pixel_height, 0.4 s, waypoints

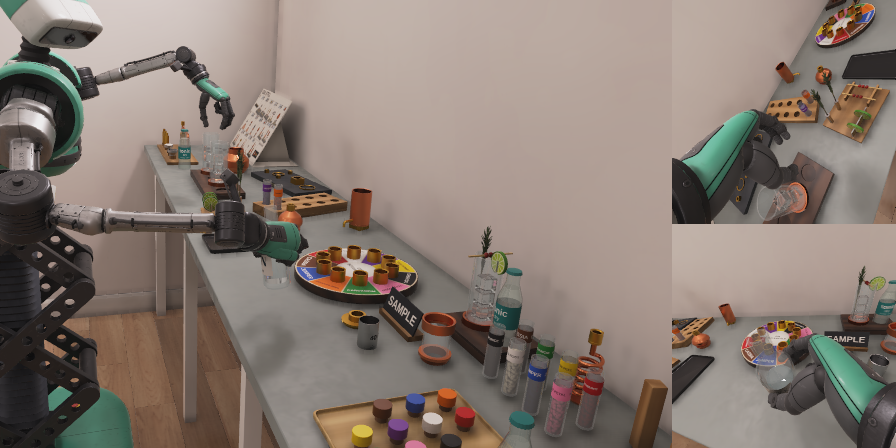R -89 441 1189, -15 68 72, 94 -12 31, 49, tips 15 13 124, 24 77 126, 6 77 125, -10 40 60, -21 40 54. L -350 321 1941, 0 100 -1, -97 0 24, 40, tips 15 -19 124, 24 -75 125, 6 -75 125, -10 -40 66, -21 -39 60. Base. Camera 568, 2 30 95, 100 -7 0

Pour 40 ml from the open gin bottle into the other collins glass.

R295222159486511474485t503530493i499486498m500484496r500501497l500501498 L214123246500500500499t500501500i500500500m500500500l501500499 B500500500
